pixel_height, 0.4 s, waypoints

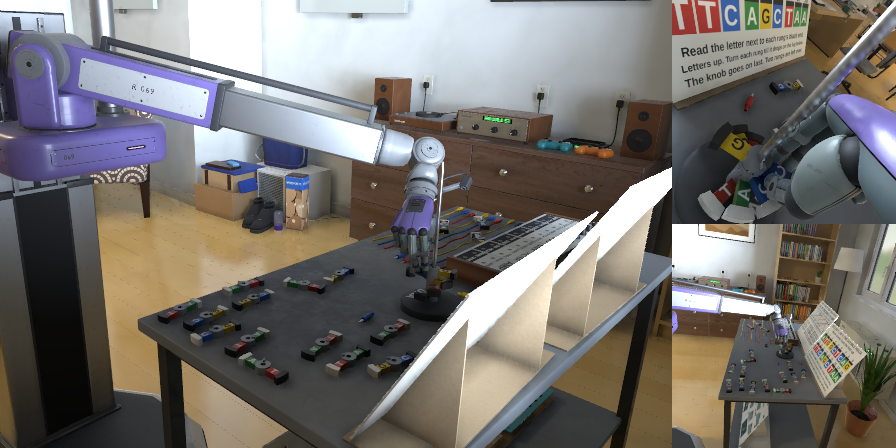R 183 438 1098, 10 99 -10, -39 -5 -92, 9, tips 16 36 122, 24 60 122, 6 59 122, -8 29 64, -17 31 57. Base. Camera 525, 1 31 95, 100 -3 0

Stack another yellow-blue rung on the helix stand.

R421264087500500500499t500499500i500501500m500501500r499500500l499500500 B500500500
